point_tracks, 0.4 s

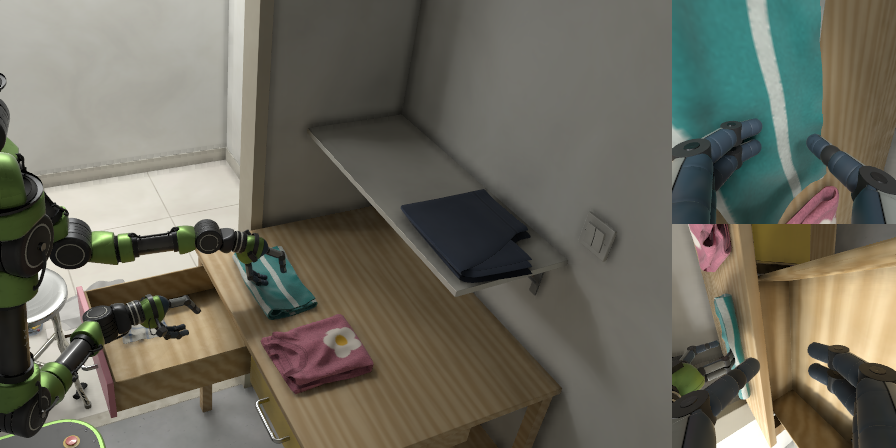R -389 253 1889, 64 28 71, -57 79 20, 47, tips 0 -33 146, 12 32 147, -12 32 147. L -180 143 2043, 46 64 62, 87 -47 -15, 44, tips 0 31 145, 12 -30 147, -12 -30 147. Base. Camera 2104, 10 -81 -58
0: (149.9, 310.2, 1.803)
1: (194.3, 309.1, 1.882)
2: (180.7, 328.7, 1.896)
3: (0.000, -0.033, 0.146)
4: (0.012, 0.032, 0.147)
5: (-0.012, 0.032, 0.147)
10: (249.6, 247.0, 1.969)
11: (281.5, 267.9, 2.038)
12: (262.4, 278.2, 2.048)
13: (0.000, 0.031, 0.145)
14: (0.012, -0.030, 0.147)
15: (-0.012, -0.030, 0.147)
base: (0.000, 0.000, 0.000)

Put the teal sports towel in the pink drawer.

0: (149.8, 310.1, 1.803)
1: (194.3, 309.1, 1.882)
2: (180.7, 328.7, 1.896)
10: (243.5, 249.0, 1.961)
11: (276.1, 269.9, 2.031)
12: (255.4, 280.7, 2.041)
14: (0.012, -0.033, 0.147)
15: (-0.012, -0.036, 0.147)
